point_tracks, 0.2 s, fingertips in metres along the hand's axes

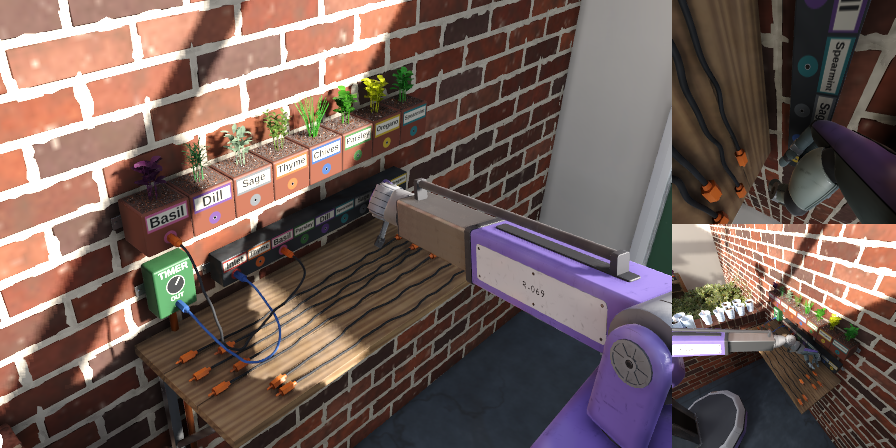R 155 -28 1568, 64 22 74, -65 -37 67, 7, tips 15 29 122, 15 65 123, 6 37 87, -9 31 78, -18 32 70. Base. Camera 878, 0 -85 -53
0: (369.6, 198.9, 1.479)
1: (403.5, 213.4, 1.559)
2: (395.6, 209.5, 1.576)
3 thumb: (0.015, 0.029, 0.122)
4 index: (0.015, 0.065, 0.123)
5 middle: (0.006, 0.037, 0.087)
6 ring: (-0.009, 0.031, 0.078)
7 little: (-0.018, 0.032, 0.070)
base: (0.000, 0.000, 0.000)

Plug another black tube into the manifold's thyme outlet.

0: (367.7, 201.8, 1.489)
1: (401.6, 215.8, 1.569)
2: (393.7, 211.9, 1.587)
6 ring: (-0.009, 0.031, 0.077)
7 little: (-0.018, 0.033, 0.070)
